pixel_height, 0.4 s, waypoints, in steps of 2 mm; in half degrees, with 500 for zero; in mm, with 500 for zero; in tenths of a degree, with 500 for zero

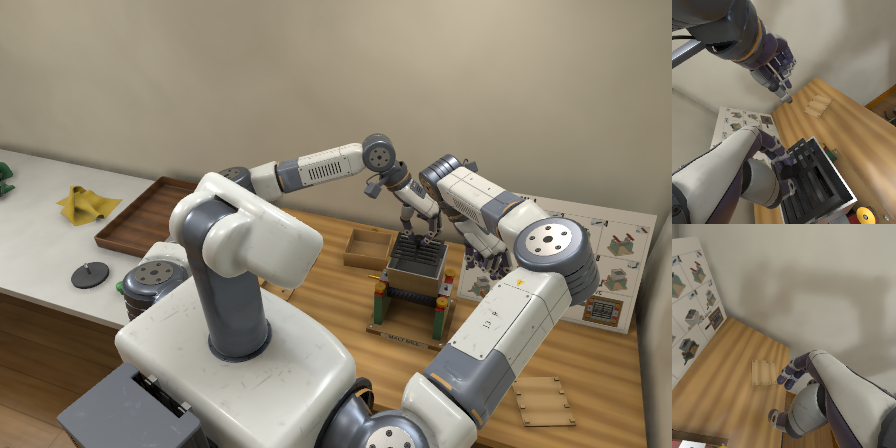R 281 755 775, 0 100 0, 83 0 -55, 35, tips 15 22 125, 24 72 125, 6 72 126, -10 41 66, -21 39 60. L 163 772 896, 0 100 0, -94 0 35, 14, tips 16 -32 124, 23 -61 125, 7 -60 125, -10 -43 56, -22 -42 51. Base. Camera 1780, -2 63 78, 100 3 0

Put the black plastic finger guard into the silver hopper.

R483266513500500500499t500500500i500500500m500500500r500500499l500500500 L418240498500500500486t501480493i499508497m499509496r500501500l500500500 B500500500
